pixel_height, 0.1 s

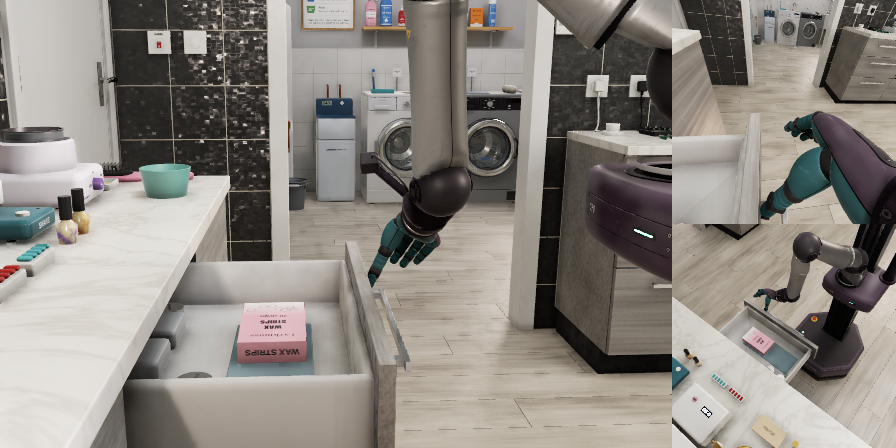R 68 310 1041, -46 85 27, 36 -10 93, 96, tips 11 -11 123, 21 106 124, 4 106 125, -13 107 122, -28 104 102. Camera 384, 0 23 97, 100 0 0

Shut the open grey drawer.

R342266073499497505500t510497500i500500500m500500500r500500500l500500500
